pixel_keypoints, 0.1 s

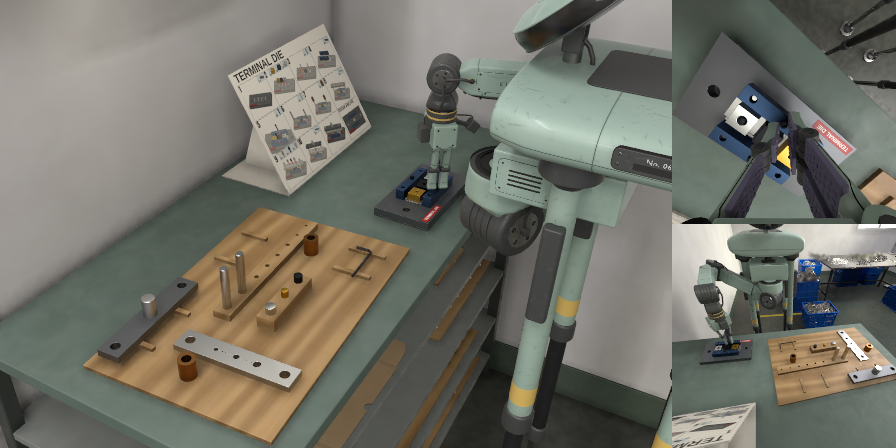R 223 -100 1621, 0 84 54, 16 53 -83, 10. Base. Camera 1707, 1 -84 -54

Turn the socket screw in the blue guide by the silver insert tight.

R602358500595425503601439497 B500500500
